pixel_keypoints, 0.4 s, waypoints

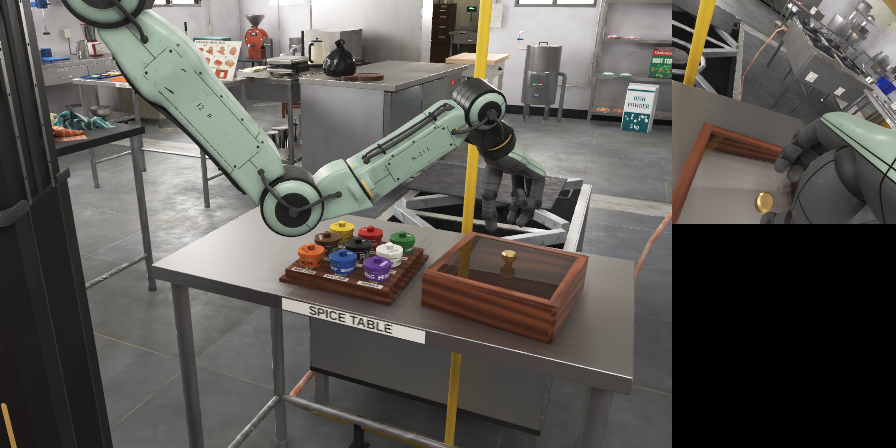R 320 -9 1115, -1 93 36, 83 -19 52, 48, tips 20 22 149, 31 90 150, 8 90 150, -13 48 79. Base. Camera 558, 0 -93 -36

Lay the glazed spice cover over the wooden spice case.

R679430511660525513683515509t500502500i500498500m500499500r500500499 B500500500
